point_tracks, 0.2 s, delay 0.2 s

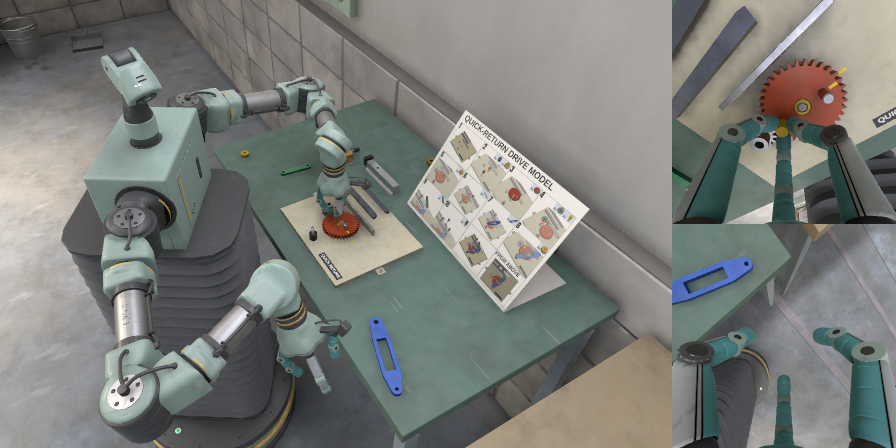R -34 289 1025, 30 78 54, -64 59 -50, 75, tips 0 -46 147, 39 23 146, -39 22 146. L -3 -37 1493, 2 70 72, 32 68 -67, 10, tips 0 12 147, 13 -8 147, -11 -6 146. Base. Camera 1057, -1 -72 -70
0: (297.2, 328.3, 0.960)
1: (333.3, 352.1, 1.048)
2: (301.9, 387.2, 1.001)
3: (0.000, -0.046, 0.147)
4: (0.039, 0.023, 0.146)
5: (-0.039, 0.022, 0.146)
10: (333.3, 178.5, 1.407)
11: (335.7, 213.7, 1.483)
12: (332.5, 206.8, 1.503)
13: (0.000, 0.012, 0.147)
14: (0.013, -0.008, 0.147)
15: (-0.011, -0.006, 0.146)
base: (0.000, 0.000, 0.000)

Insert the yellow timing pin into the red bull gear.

0: (297.3, 328.1, 0.960)
1: (333.5, 351.9, 1.049)
2: (301.9, 387.1, 1.001)
4: (0.040, 0.023, 0.146)
5: (-0.039, 0.023, 0.146)
10: (333.4, 180.0, 1.410)
11: (335.2, 213.8, 1.490)
12: (333.0, 209.3, 1.503)
13: (0.001, -0.004, 0.138)
14: (-0.008, 0.006, 0.133)
15: (0.008, 0.004, 0.135)
